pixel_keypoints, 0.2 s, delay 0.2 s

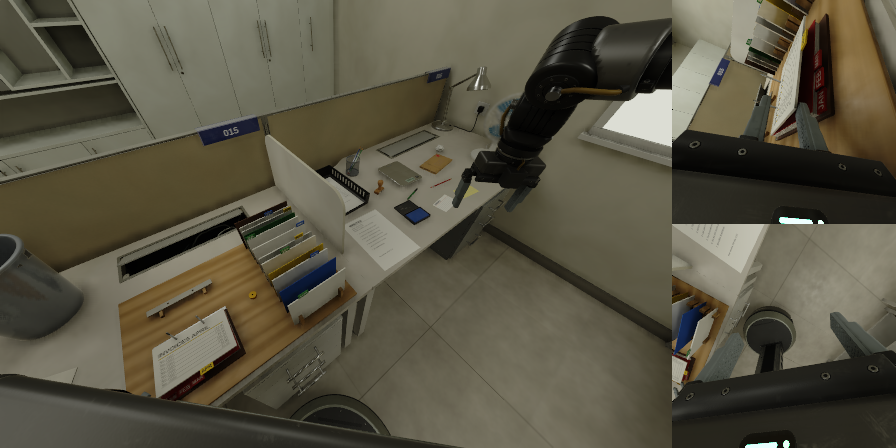R 347 -48 527, 0 69 72, 99 9 -9, 110. L -466 443 559, 36 -59 72, 14 80 58, 33. Base. Camera 776, 0 -69 -72

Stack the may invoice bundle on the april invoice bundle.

R674399499 L235856409306764423297753451 B500500500
